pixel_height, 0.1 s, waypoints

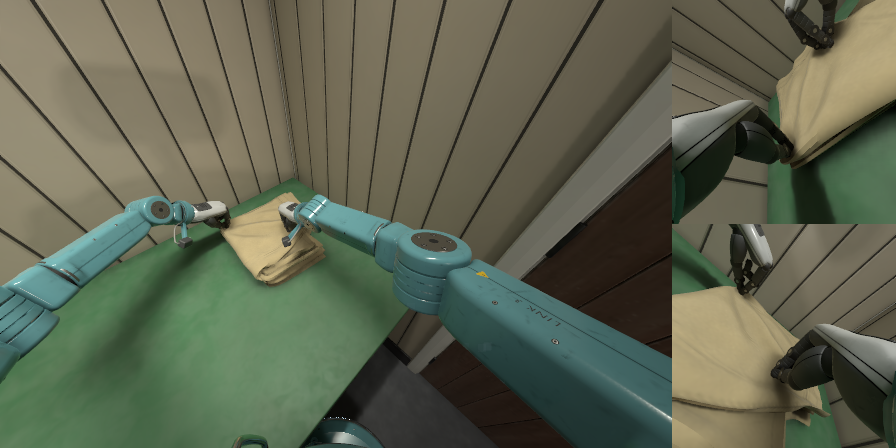R -147 510 493, -15 97 21, -59 -26 76, 0, tips 12 48 122, 21 44 123, 3 48 126. L -356 511 501, -6 96 26, -59 18 -79, 0, tips 10 -47 123, 17 -51 125, 7 -45 63. Base. Head 0 45. Camera 564, 0 71 71, 100 0 0

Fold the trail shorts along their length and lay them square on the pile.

R289227054499499499500t503494501i501509501m501507500 L223225053501501499501t506505499i500499498m500501506 B501500500 E499500
